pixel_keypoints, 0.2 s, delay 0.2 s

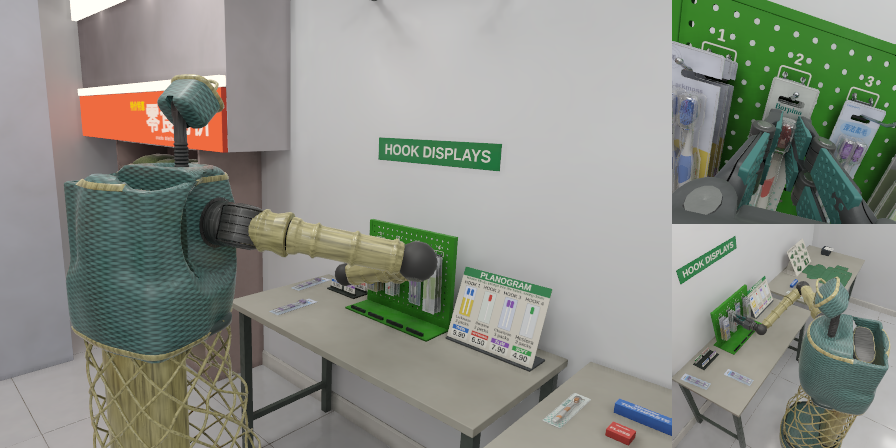R 209 150 2003, 74 -17 65, 67 18 -72, 15. Base. Camera 798, 2 -98 -21

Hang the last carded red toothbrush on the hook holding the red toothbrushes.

R530564500545551504555555497
